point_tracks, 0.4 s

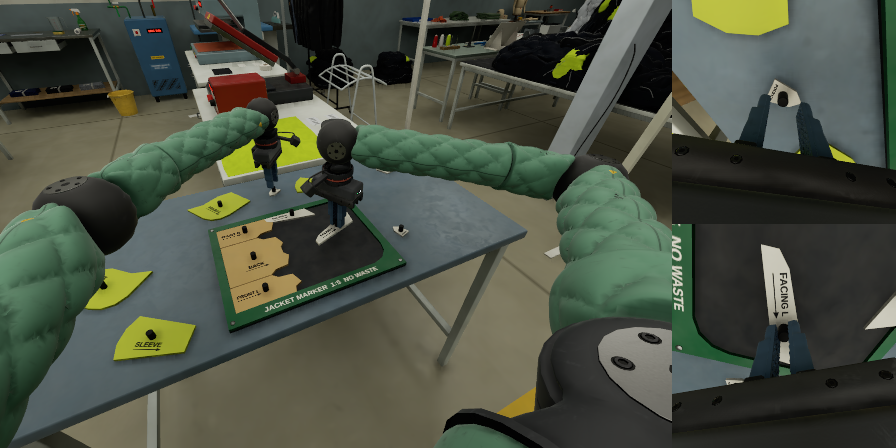R 3 -9 736, -1 77 64, -84 -36 42, 11. L -202 -137 933, 0 77 63, -18 62 -76, 30. Base. Camera 528, 0 -77 -64
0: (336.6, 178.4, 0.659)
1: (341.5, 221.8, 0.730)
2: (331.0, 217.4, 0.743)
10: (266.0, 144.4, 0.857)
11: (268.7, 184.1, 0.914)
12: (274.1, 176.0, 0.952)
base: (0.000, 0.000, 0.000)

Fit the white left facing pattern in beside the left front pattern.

0: (329.8, 205.1, 0.588)
1: (333.0, 250.5, 0.658)
2: (327.5, 245.7, 0.670)
